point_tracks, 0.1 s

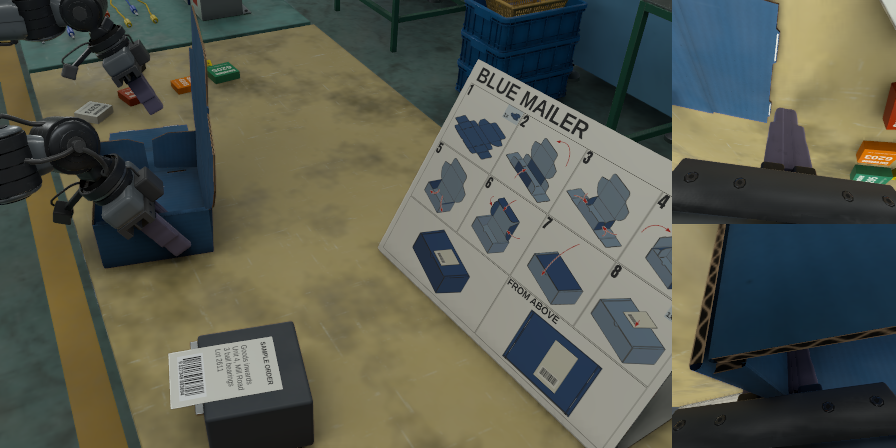R -226 22 980, 54 58 61, -24 -59 77, 14. L -343 -223 1289, 42 71 56, -23 -51 83, 0. Base. Camera 1489, 0 -80 -60
0: (115.1, 187.4, 0.907)
1: (177.4, 246.0, 0.968)
2: (176.0, 231.6, 0.993)
10: (114.0, 49.7, 1.222)
11: (152.4, 102.3, 1.297)
12: (152.5, 106.2, 1.281)
base: (0.000, 0.000, 0.000)

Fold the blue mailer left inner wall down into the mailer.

0: (113.0, 195.8, 0.911)
1: (176.0, 250.8, 0.976)
2: (174.9, 238.0, 0.997)
10: (116.0, 62.0, 1.234)
11: (153.7, 113.4, 1.310)
12: (153.8, 117.5, 1.294)
